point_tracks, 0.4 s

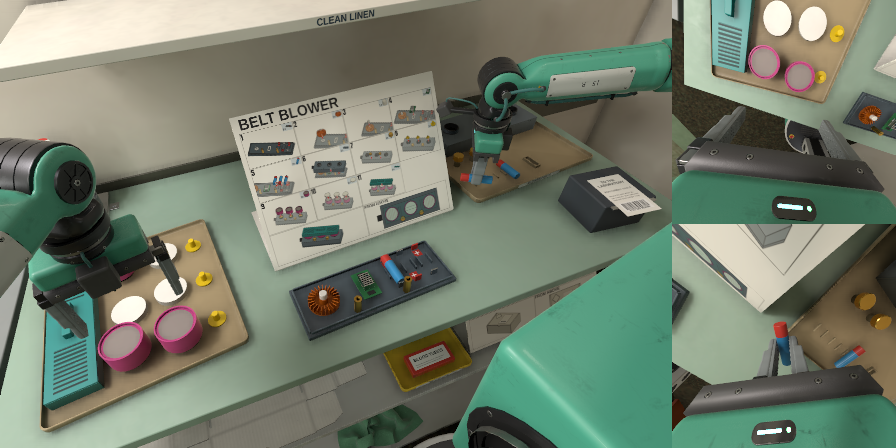R 306 -106 848, 5 71 70, 22 -69 69, 16. L -270 106 510, 4 71 70, 85 -39 35, 110. Base. Camera 610, -4 -71 -70
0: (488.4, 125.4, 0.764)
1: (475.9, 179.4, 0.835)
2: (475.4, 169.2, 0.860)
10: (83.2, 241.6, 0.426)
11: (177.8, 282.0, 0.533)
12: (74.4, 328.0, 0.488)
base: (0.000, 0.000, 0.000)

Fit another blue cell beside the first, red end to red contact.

0: (469.7, 142.2, 0.724)
1: (461.8, 194.5, 0.802)
2: (455.0, 189.2, 0.815)
10: (83.2, 241.8, 0.426)
11: (177.7, 282.1, 0.533)
12: (74.4, 328.0, 0.487)
